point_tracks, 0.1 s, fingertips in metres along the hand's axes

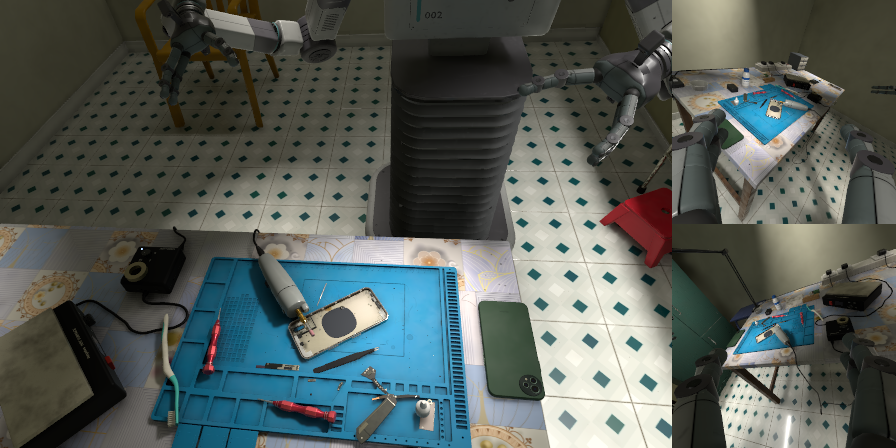R -254 -273 811, 25 87 -42, -90 37 24, 126, tips 0 -73 146, 12 72 147, -12 72 147. L 330 -153 634, -85 53 -5, -50 -75 44, 126, tips 0 73 146, 12 -72 147, -12 -72 147. Camera 632, -8 -68 -73
0: (191.4, 31.8, 0.861)
1: (231.5, 58.1, 0.793)
2: (167.2, 93.8, 0.828)
3 thumb: (0.000, -0.073, 0.146)
4 index: (0.012, 0.072, 0.147)
5 middle: (-0.012, 0.072, 0.147)
10: (629.0, 75.5, 0.640)
11: (527.3, 87.2, 0.666)
12: (600.3, 152.1, 0.602)
13 thumb: (0.000, 0.073, 0.146)
14 index: (0.012, -0.072, 0.147)
15 middle: (-0.012, -0.072, 0.147)

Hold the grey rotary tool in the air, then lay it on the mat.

0: (195.4, 41.6, 0.833)
1: (237.6, 76.3, 0.780)
2: (177.4, 105.5, 0.803)
3 thumb: (0.000, -0.063, 0.146)
4 index: (0.012, 0.061, 0.147)
5 middle: (-0.012, 0.061, 0.147)
10: (626.6, 91.9, 0.632)
11: (530.0, 106.3, 0.646)
12: (591.5, 169.7, 0.607)
13 thumb: (0.000, 0.062, 0.146)
14 index: (0.012, -0.061, 0.147)
15 middle: (-0.012, -0.061, 0.147)
